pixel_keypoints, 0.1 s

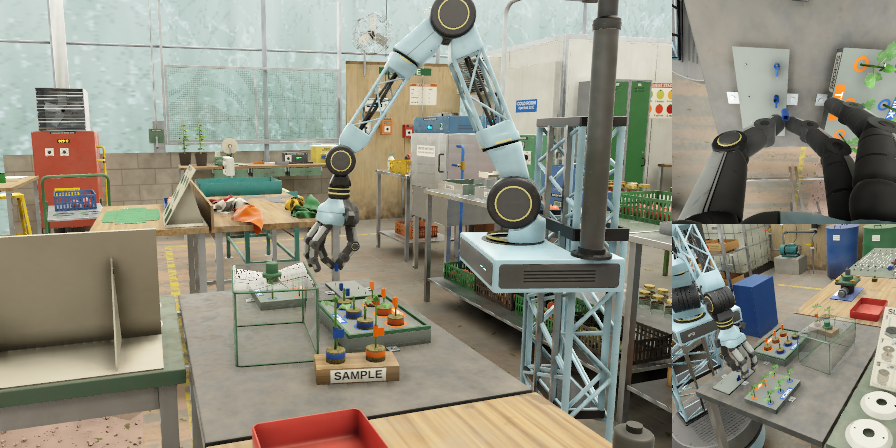R -1 103 1599, -5 99 15, -95 0 -30, 0, tips 0 -11 176, 30 61 178, 0 11 177, -30 61 178. Base. Camera 451, -1 -99 -16

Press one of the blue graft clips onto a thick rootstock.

R503484462504550463497550462t500506498i500500500m500485493r500500500 B500500500
